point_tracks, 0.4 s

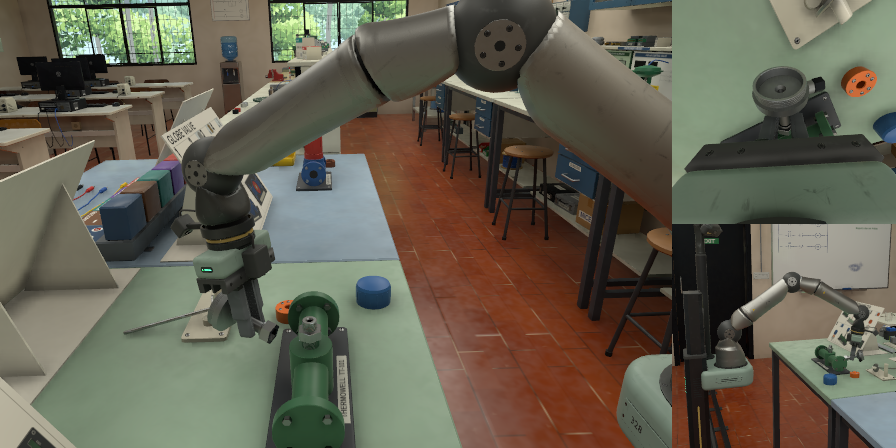R -118 139 677, 17 95 28, 43 -32 84, 15. Camera 428, -2 -93 -36
0: (231.0, 242.3, 0.644)
1: (243.2, 329.2, 0.662)
2: (257.7, 316.6, 0.692)

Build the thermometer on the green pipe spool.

0: (263.8, 224.2, 0.612)
1: (257.0, 312.0, 0.642)
2: (260.8, 301.9, 0.667)
